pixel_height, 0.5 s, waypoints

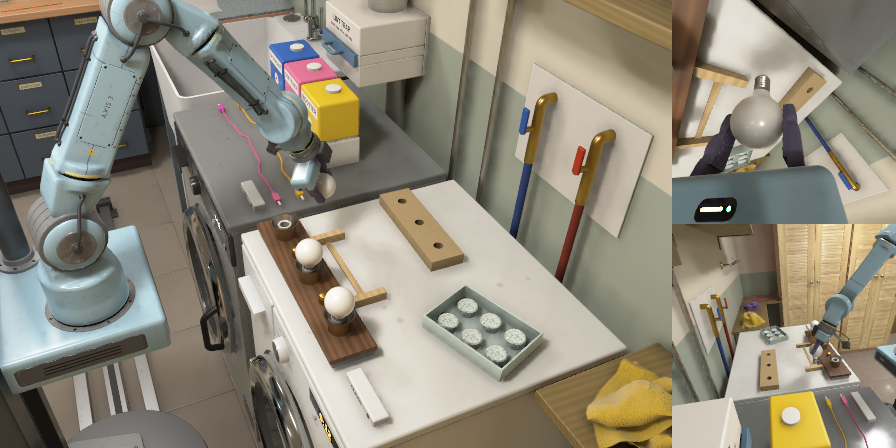R -24 744 1130, 42 87 28, 21 -39 90, 52. Base. Camera 883, 0 61 79, 100 0 0

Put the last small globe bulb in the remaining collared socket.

R278182148462435490495 B500500500
